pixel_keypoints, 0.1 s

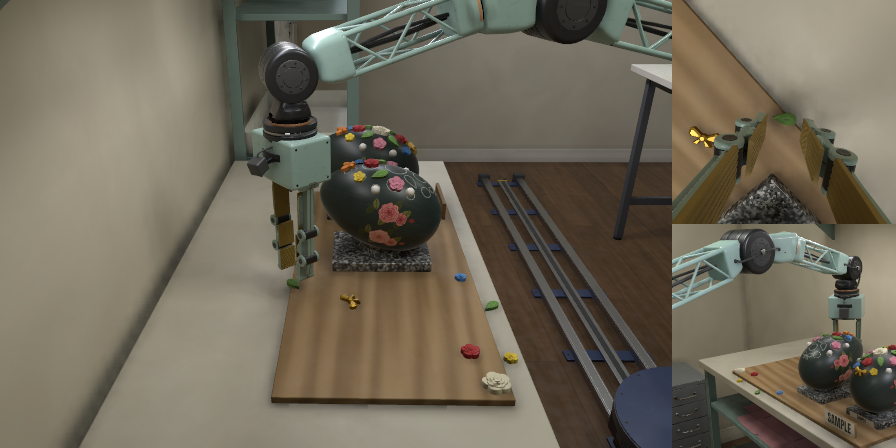R -74 67 1083, 1 90 43, -63 -33 70, 45. Base. Camera 1446, -1 -90 -43

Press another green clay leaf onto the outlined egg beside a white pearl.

R456473506469573506449553505 B500500500
